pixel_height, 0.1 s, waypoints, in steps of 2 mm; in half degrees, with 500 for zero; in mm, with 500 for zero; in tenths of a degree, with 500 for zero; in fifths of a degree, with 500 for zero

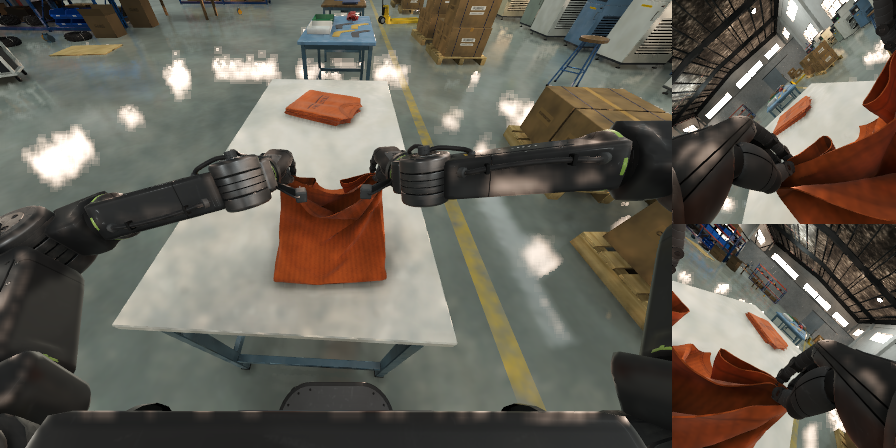R 94 327 415, -6 91 40, -12 -41 91, 0, tips 15 40 102, 19 52 107, 1 49 106, -10 41 102, -23 43 92. L -105 329 408, 4 91 41, -10 41 -91, 0, tips 15 -42 101, 17 -52 106, 3 -46 105, -11 -42 103, -23 -43 92. Base. Head 0 50. Camera 1359, 0 77 64, 100 0 0

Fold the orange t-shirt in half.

R375176516500500500501t503528482i497474488m502488494r500500500l500500500 L289179515499500500500t503475483i499526488m501510495r500500500l500500500 B504499500 E501500
